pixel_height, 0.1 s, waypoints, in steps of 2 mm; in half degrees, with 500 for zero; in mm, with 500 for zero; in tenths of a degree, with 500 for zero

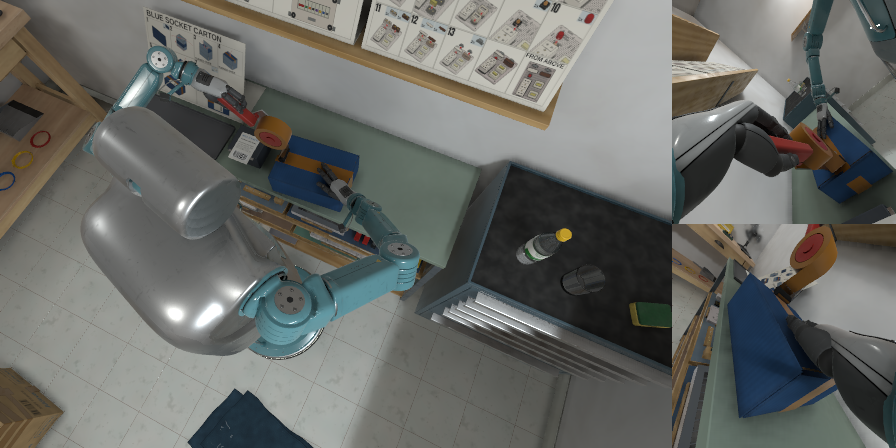R -14 1170 533, -18 94 29, -50 -34 79, 32, tips 55 104 75, 27 146 94, 4 156 98. L -305 900 688, 43 90 -7, -85 43 31, 17, tips 15 -31 124, 20 -63 126, 4 -63 125. Base. Camera 2072, -1 94 34, 100 1 0

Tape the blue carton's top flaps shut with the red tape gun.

R334194448498500499498i500497504m500496505 L235108583501500506486t500473489i500522492m501511496 B500500500
